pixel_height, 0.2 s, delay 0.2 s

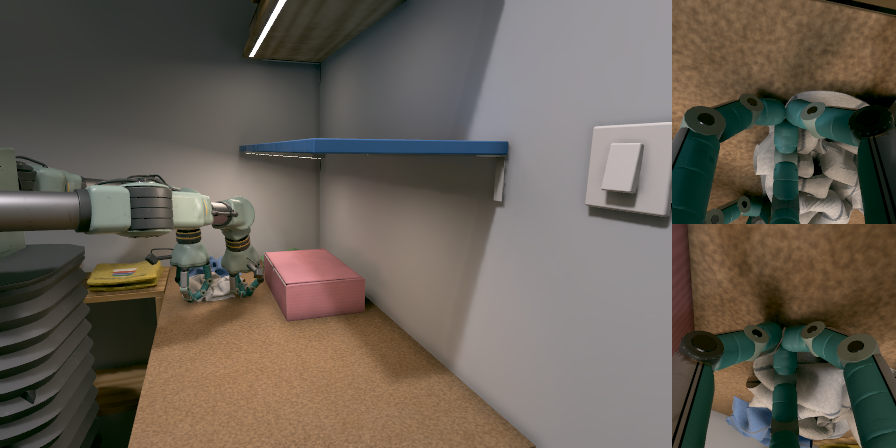R -241 372 1068, -1 93 36, -98 6 -18, 0, tips 0 -11 145, 5 3 143, -6 5 144. L -367 374 1033, -1 100 4, -85 -3 53, 1, tips 0 10 143, 8 -3 142, -7 -2 142. Base. Camera 385, 0 17 99, 100 -1 0

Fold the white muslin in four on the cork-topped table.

R243291013t500509496i494496496m508494495 L192297009500500500508t500484491i479511486m521510485 B500500500
